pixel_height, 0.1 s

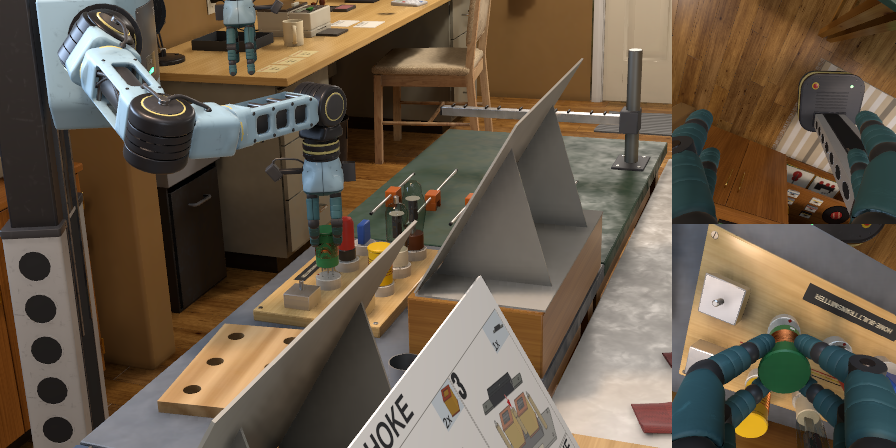R -50 642 1701, 0 100 0, -2 0 100, 15, tips 19 -15 131, 19 16 130, -19 15 131, -19 -14 131. L -220 470 2289, 0 100 0, 4 0 -100, 112, tips 19 66 131, 19 -66 131, -19 -66 131, -19 66 131. Base. Camera 754, -2 34 94, 100 5 0

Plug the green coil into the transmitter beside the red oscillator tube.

R326238104500496500485t499509497i500488495m500487495r500511496 L241063283501502500500 B500500500
